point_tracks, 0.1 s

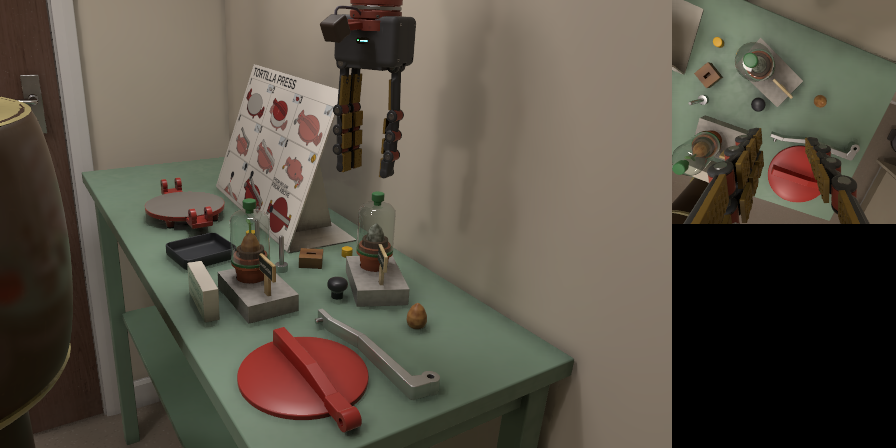R 43 -88 770, -3 94 35, 81 23 -54, 46. Camera 431, 3 -93 -36
0: (372.1, 64.1, 0.728)
1: (346.8, 152.8, 0.788)
2: (388.4, 161.2, 0.752)

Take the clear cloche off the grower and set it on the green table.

0: (379.6, 67.7, 0.784)
1: (355.5, 149.9, 0.845)
2: (394.7, 157.8, 0.809)
